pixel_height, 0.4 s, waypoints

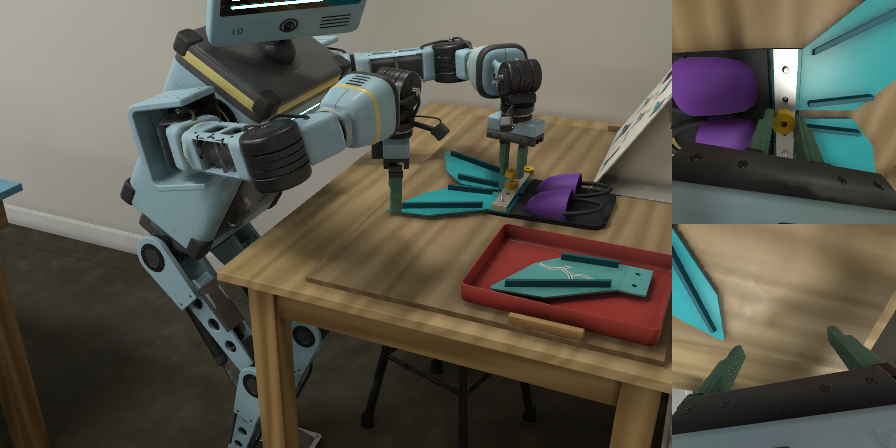R 97 582 1304, -1 100 0, -4 0 -100, 110. L 365 618 1487, 0 100 -1, -77 0 64, 27. Base. Camera 703, -1 44 90, 100 3 0

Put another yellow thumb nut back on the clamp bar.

R394193120500500500499 L503184074499442501473 B500500500
